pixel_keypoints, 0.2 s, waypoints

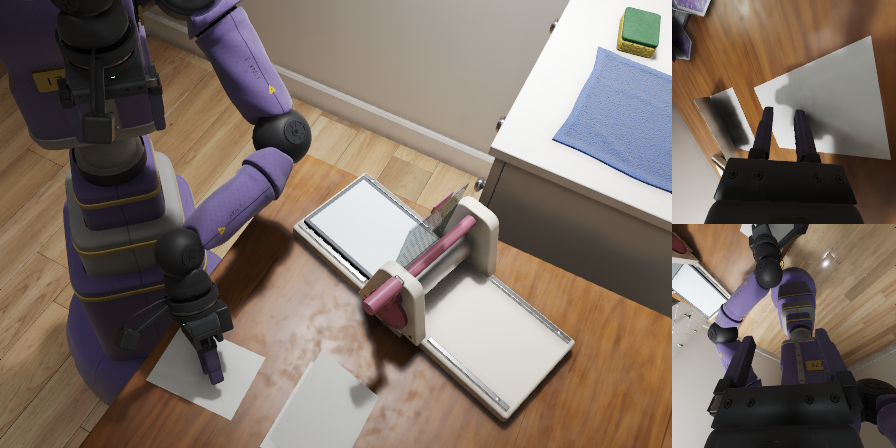R -225 -105 728, -7 57 82, -95 20 -22, 68. L -171 200 961, 17 92 36, -47 -25 85, 23. Camera 932, 6 -58 -82

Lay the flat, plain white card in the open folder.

R259212500 L336592505352695507363717503
